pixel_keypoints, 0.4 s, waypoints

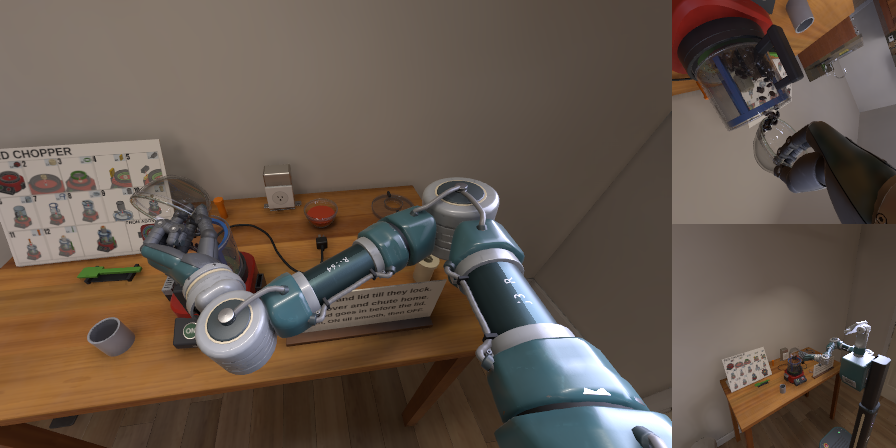R -221 -17 415, -11 -85 51, -95 24 19, 0, tips 16 40 124, 24 52 125, 6 53 124, -10 43 56, -22 42 50. Base. Camera 558, 0 -74 -67

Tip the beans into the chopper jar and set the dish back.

R348613525359492478347498487t511545470i494477487m498472478r500500500l500500500 B500500500
